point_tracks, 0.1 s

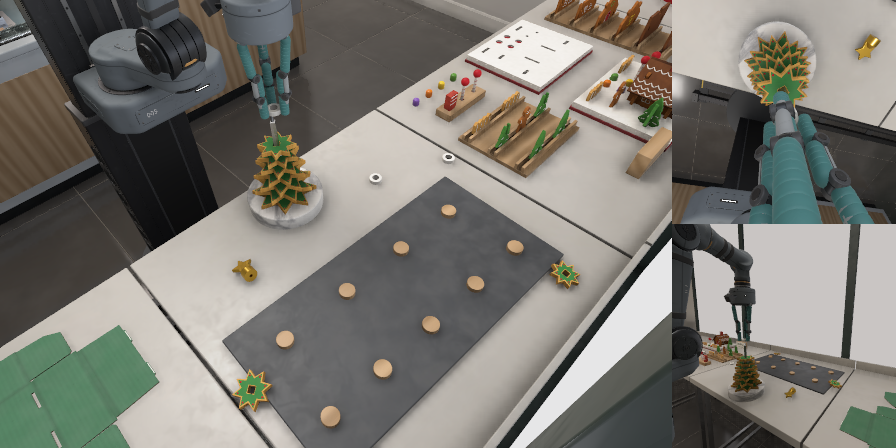R -110 -207 802, 3 64 77, 25 74 -62, 25. Base. Camera 725, -3 -64 -77
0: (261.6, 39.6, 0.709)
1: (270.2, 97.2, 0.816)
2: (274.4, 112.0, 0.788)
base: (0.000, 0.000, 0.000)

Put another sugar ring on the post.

0: (259.0, 41.7, 0.710)
1: (268.0, 99.8, 0.815)
2: (271.6, 113.0, 0.790)
